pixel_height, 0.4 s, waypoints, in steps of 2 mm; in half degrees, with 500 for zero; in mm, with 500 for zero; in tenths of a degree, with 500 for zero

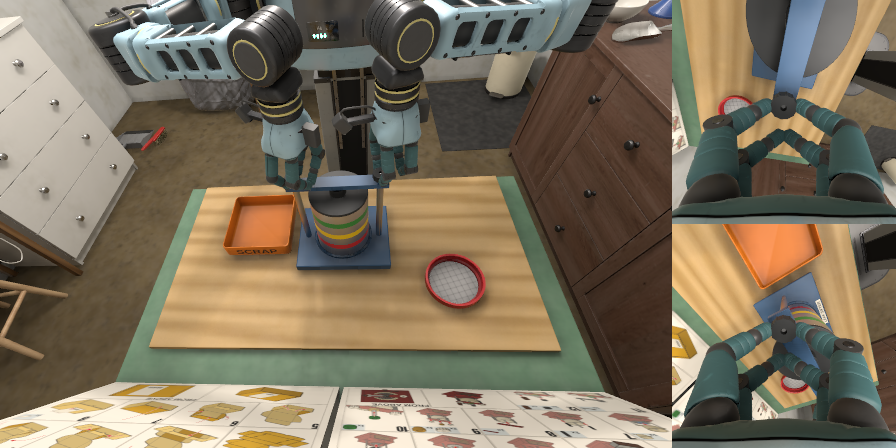R -98 383 378, 0 100 0, 49 0 87, 19, tips 19 -18 131, 19 17 131, -19 5 127, -19 -5 127. L 60 384 387, 0 100 -1, -18 1 98, 19, tips 19 17 131, 19 -18 131, -19 -5 127, -19 6 127. Base. Camera 1404, -8 81 59, 100 9 0

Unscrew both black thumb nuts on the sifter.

R300170511500376500485t500517493i500472487m500486493r500514493 L382164510500375500486t500482492i500523489m500513492r500486492 B500500500
